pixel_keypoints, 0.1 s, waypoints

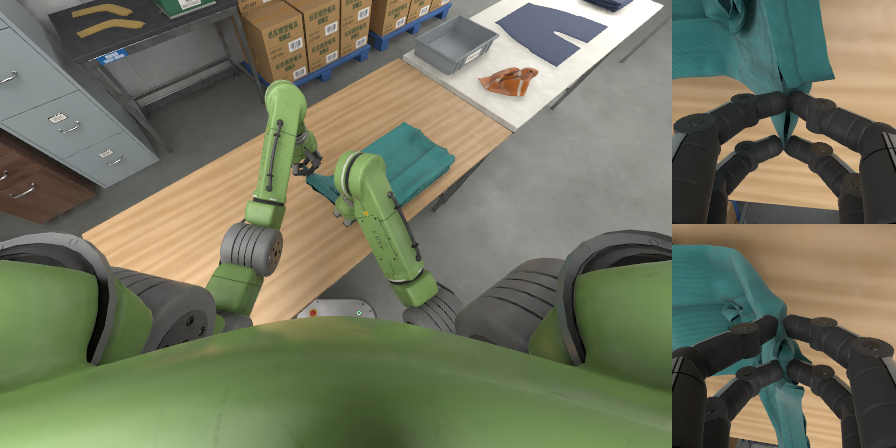R 46 -33 642, 1 21 98, -73 67 -13, 0, tips 19 -10 144, 18 6 144, -18 8 144, -18 -7 144. L -93 -178 707, 5 29 96, -80 59 -13, 0, tips 18 9 145, 18 -6 143, -18 -8 144, -18 8 144. Base. Head 0 66. Camera 1582, 0 -41 -91

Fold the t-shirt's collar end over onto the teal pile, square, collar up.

R528442458525461466520469467t500521489i500470481m500468480r500531481 L469357462473400468478395468t500477487i500528482m500531480r500469480 E503495
